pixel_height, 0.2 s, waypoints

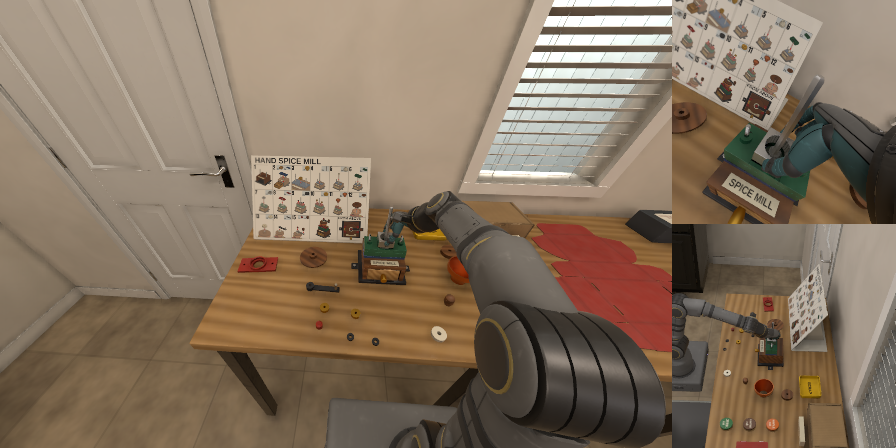R 146 434 483, -40 92 2, 6 1 100, 26, tips 13 12 105, 13 63 105, 6 38 53. Base. Camera 571, 0 63 78, 100 0 0

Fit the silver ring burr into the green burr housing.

R385236132500500500485t501515498i501486497m500500500 B500500500
